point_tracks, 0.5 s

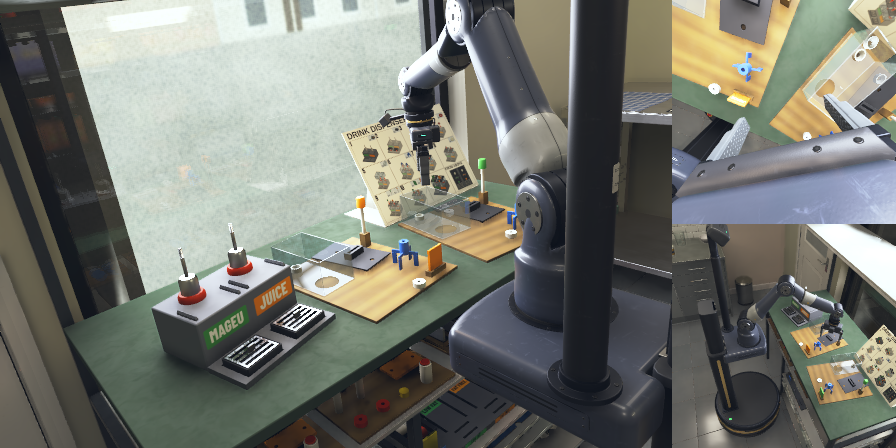R 216 -126 1343, 13 92 37, 7 -38 92, 110. Base. Camera 620, -13 -92 -37
0: (418.8, 123.9, 1.300)
1: (424.5, 179.9, 1.284)
2: (420.3, 164.7, 1.403)
base: (0.000, 0.000, 0.000)

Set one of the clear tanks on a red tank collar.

0: (424.2, 123.6, 1.346)
1: (422.5, 178.0, 1.333)
2: (437.0, 162.6, 1.439)
